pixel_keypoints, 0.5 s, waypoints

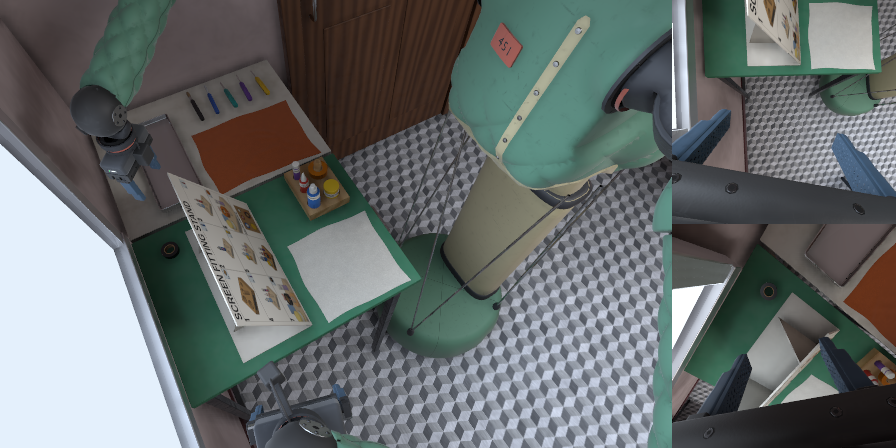R -415 -97 929, 1 49 87, 18 -86 48, 74. L -56 274 647, -10 10 99, 97 -22 12, 110. Base. Camera 1880, 0 -48 -87

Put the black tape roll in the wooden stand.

R283438581298507574313457570 L464812500503750500421784500 B500500500
